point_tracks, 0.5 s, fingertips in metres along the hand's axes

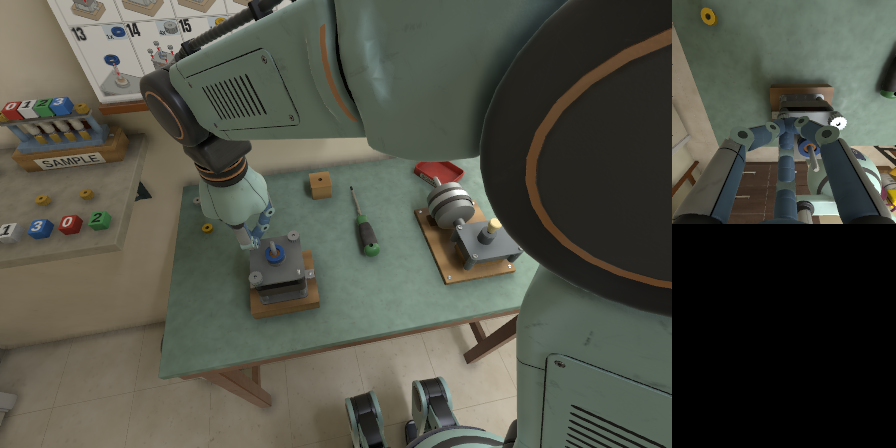R -142 20 518, 0 59 81, 94 27 -20, 0, tips 0 -5 146, 7 3 147, -4 6 146. Base. Camera 570, 0 -59 -81
0: (230.6, 186.0, 0.421)
1: (245.1, 233.3, 0.520)
2: (255.7, 236.7, 0.516)
3 thumb: (0.000, -0.005, 0.146)
4 index: (0.007, 0.003, 0.147)
5 middle: (-0.004, 0.006, 0.146)
base: (0.000, 0.000, 0.000)

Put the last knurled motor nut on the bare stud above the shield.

0: (205.6, 164.1, 0.422)
1: (218.6, 217.5, 0.518)
2: (237.5, 211.8, 0.525)
3 thumb: (0.000, -0.014, 0.147)
4 index: (0.012, 0.007, 0.147)
5 middle: (-0.012, 0.007, 0.146)
